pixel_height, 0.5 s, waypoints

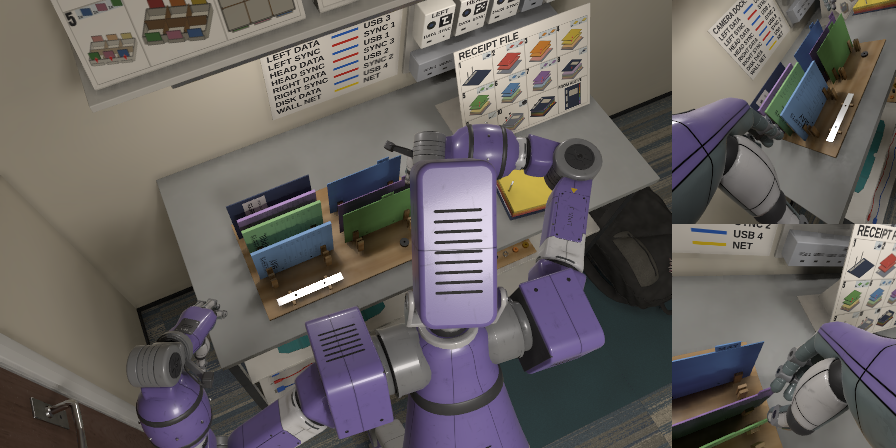R 137 1229 773, -22 96 -15, 36 22 91, 14, tips 15 33 125, 24 61 125, 6 62 125, -10 40 66. L -289 1131 335, 0 100 0, -22 0 -97, 96, tips 15 12 123, 21 -106 124, 4 -106 125, -13 -107 122. Base. Camera 1432, -3 89 46, 100 4 0

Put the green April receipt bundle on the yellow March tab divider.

R331191197528443504499t500500500i500501501m500500500r500500499 L211339301 B500500500
